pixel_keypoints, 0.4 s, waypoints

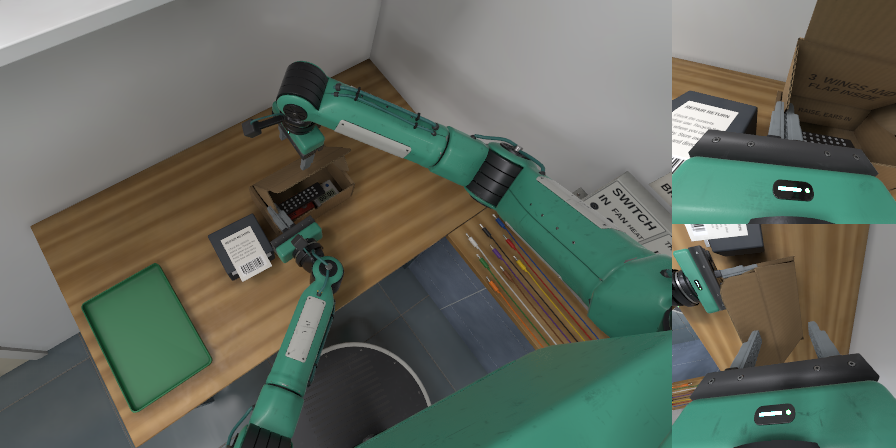R -86 -158 843, -15 27 95, -56 -82 14, 70. L -148 -32 954, -61 -71 36, 79 -55 26, 2. Camera 1839, 8 -35 -93

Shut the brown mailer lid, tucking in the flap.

R466385541473446536451397535 L467533500441476499435481501
